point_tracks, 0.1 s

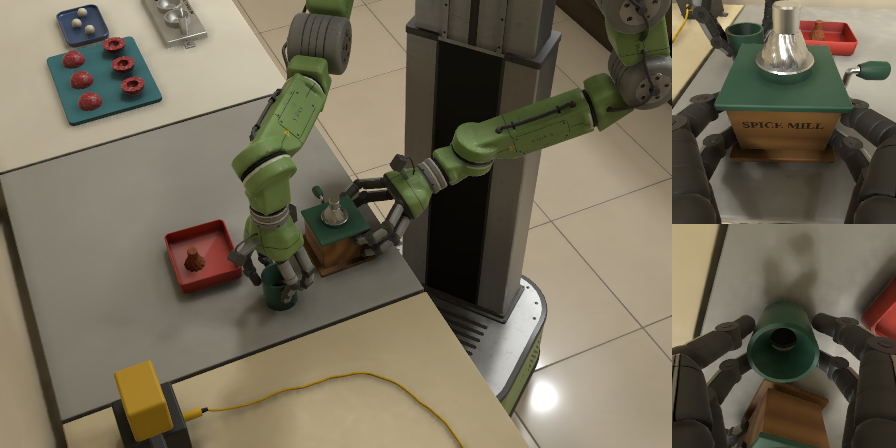R -95 94 1507, 4 71 71, -78 -42 46, 47, tips 18 -32 146, 18 32 146, -18 32 146, -18 -32 146. L 29 5 1592, -84 54 0, -41 -64 65, 77, tips 18 46 146, 18 -47 146, -18 -47 146, -18 46 146. Base. Camera 2002, -4 -70 -71
0: (271.0, 229.2, 1.423)
1: (292.7, 289.3, 1.492)
2: (262.2, 271.0, 1.523)
3: (0.018, -0.032, 0.146)
4: (0.018, 0.032, 0.146)
5: (-0.018, 0.032, 0.146)
6: (-0.018, -0.032, 0.146)
10: (409.3, 188.6, 1.592)
11: (340.0, 208.3, 1.623)
12: (363.4, 243.7, 1.560)
13: (0.018, 0.046, 0.146)
14: (0.018, -0.047, 0.146)
15: (-0.018, -0.047, 0.146)
16: (-0.018, 0.046, 0.146)
base: (0.000, 0.000, 0.000)

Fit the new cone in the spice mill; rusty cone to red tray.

0: (271.0, 229.1, 1.423)
1: (290.7, 288.1, 1.494)
2: (264.2, 272.1, 1.521)
3: (0.018, -0.027, 0.146)
4: (0.018, 0.027, 0.146)
5: (-0.018, 0.027, 0.146)
6: (-0.018, -0.028, 0.146)
10: (409.5, 188.3, 1.592)
11: (341.9, 210.5, 1.618)
12: (361.7, 240.6, 1.565)
13: (0.018, 0.008, 0.138)
14: (0.017, 0.010, 0.126)
15: (-0.019, 0.009, 0.125)
16: (-0.019, -0.010, 0.127)
